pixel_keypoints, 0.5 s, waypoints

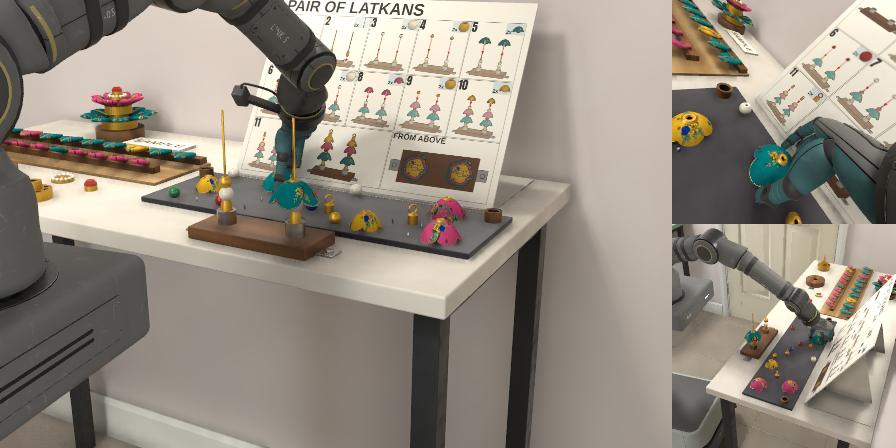R -77 -64 1242, -21 93 29, 13 -27 95, 40, tips 12 2 105, 13 71 106, 5 36 60. Camera 344, 0 -95 -31

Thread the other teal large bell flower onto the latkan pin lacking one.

R472320505443442499451431503t501499500i500500500m500500500
